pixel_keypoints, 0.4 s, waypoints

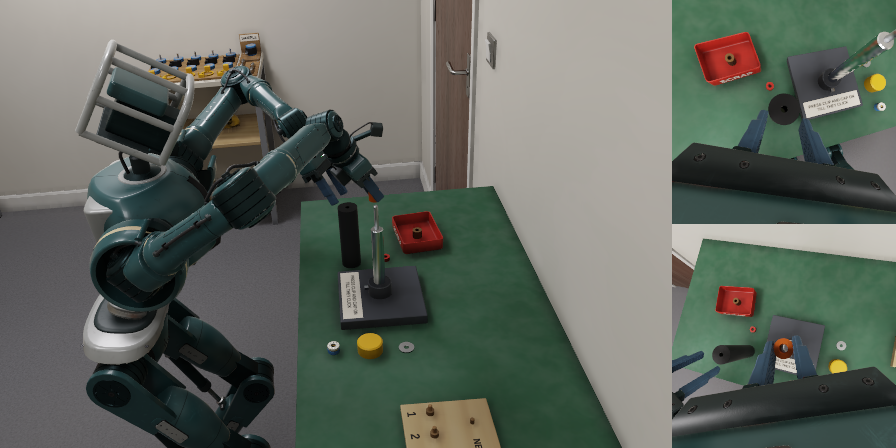R 83 -69 1471, 51 59 62, 44 44 -78, 24. L 4 -73 1674, 52 82 26, -40 50 -77, 44. Base. Camera 1015, -8 -85 -52

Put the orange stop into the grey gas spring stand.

R509407505535457498540463511 L476395500492469493508442507 B500500500
